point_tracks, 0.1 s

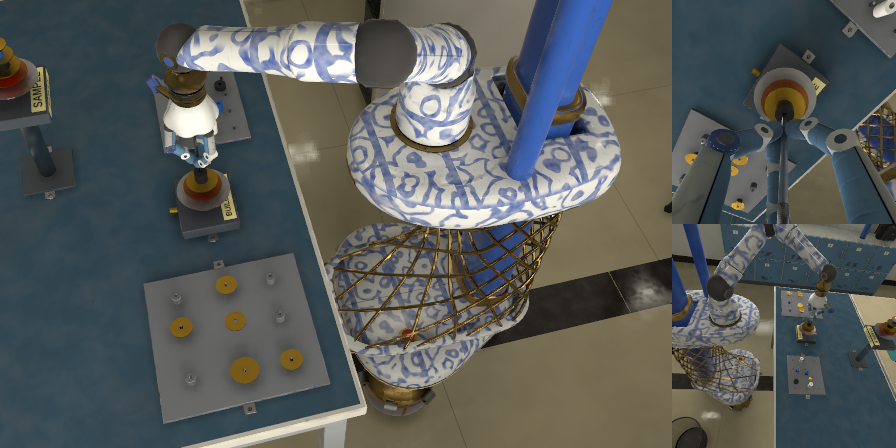R -247 -123 1385, -4 58 82, 94 -25 23, 7, tips 0 -10 146, 10 5 146, -12 -3 145. Base. Camera 2028, 3 -58 -82
0: (189.2, 107.0, 1.287)
1: (189.1, 155.8, 1.381)
2: (203.8, 152.3, 1.388)
3: (0.000, -0.010, 0.146)
4: (0.010, 0.005, 0.146)
5: (-0.012, -0.003, 0.145)
base: (0.000, 0.000, 0.000)

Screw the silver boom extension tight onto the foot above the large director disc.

0: (189.5, 107.1, 1.287)
1: (187.4, 156.4, 1.381)
2: (206.3, 151.9, 1.389)
3: (0.000, -0.016, 0.146)
4: (0.014, 0.008, 0.146)
5: (-0.014, 0.004, 0.146)
